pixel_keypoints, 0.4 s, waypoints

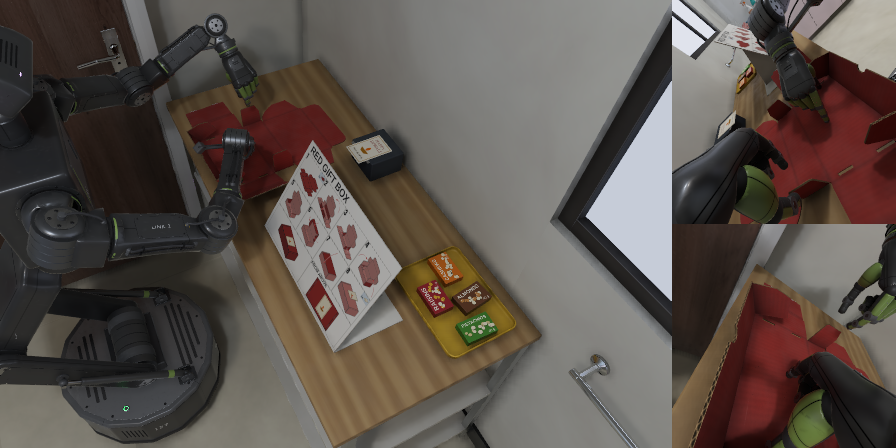R -293 -179 1613, -1 60 80, -17 -79 59, 68, tips 14 -11 123, 14 100 125, 6 44 73, -10 41 65, -21 39 59. L -285 -388 1654, 9 55 83, -56 -67 50, 19, tips 15 -23 124, 15 -71 125, 7 -44 74, -10 -40 66, -21 -39 60. Base. Camera 1188, 3 -61 -79

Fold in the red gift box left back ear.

R397371505403428506402399502t500503501i501501500m500500500r500500500l500500500 L399268502405309501410317504t500498500i500504500m499500500r500500499l500500500 B500500500
